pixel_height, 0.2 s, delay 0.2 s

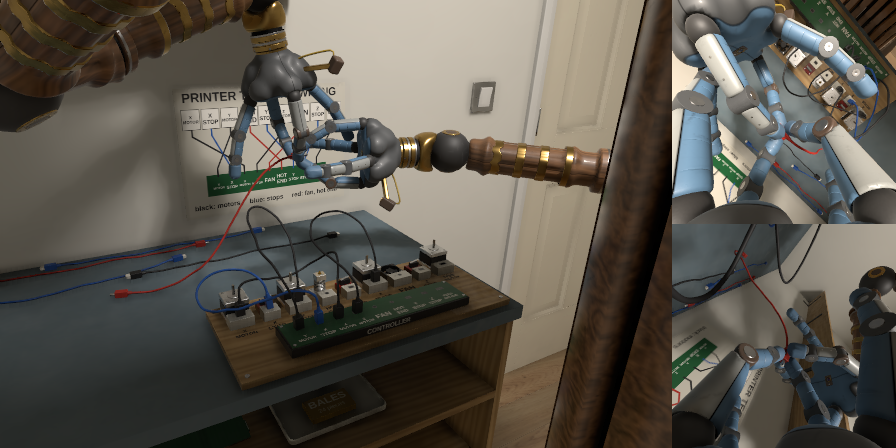R -56 213 879, -99 0 -15, 0 -100 0, 5, tips 0 -12 178, 120 0 174, 0 13 178, -121 0 175. L -76 203 872, 18 98 9, 47 0 -88, 10, tips 0 15 178, 115 0 177, 0 -15 178, -117 0 177. Base. Camera 451, 0 37 93, 100 -1 0

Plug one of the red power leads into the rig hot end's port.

R303155238500500500495t500524483i496500503m499467475r504500503 L290153243531500441506t500503500i500500500m500497499r500500500 B500500500
